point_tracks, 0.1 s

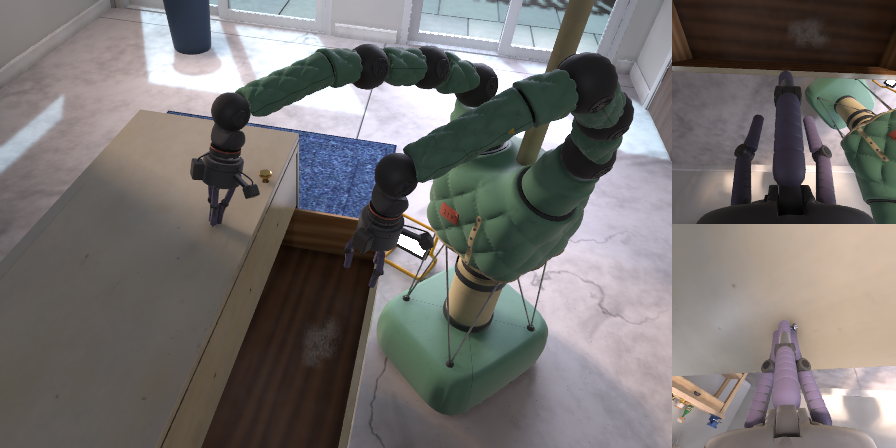R -265 -12 1170, -23 86 45, 13 -43 89, 4. L 60 89 1081, -18 70 69, -32 -70 64, 62. Camera 1692, 5 -73 -68
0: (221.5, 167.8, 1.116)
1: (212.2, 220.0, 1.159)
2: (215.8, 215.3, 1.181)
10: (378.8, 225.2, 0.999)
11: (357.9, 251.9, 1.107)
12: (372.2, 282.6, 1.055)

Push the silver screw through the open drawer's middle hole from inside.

0: (227.1, 164.5, 1.126)
1: (218.0, 216.0, 1.171)
2: (220.9, 212.2, 1.189)
10: (378.8, 225.4, 0.999)
11: (357.8, 252.0, 1.107)
12: (372.1, 282.7, 1.055)
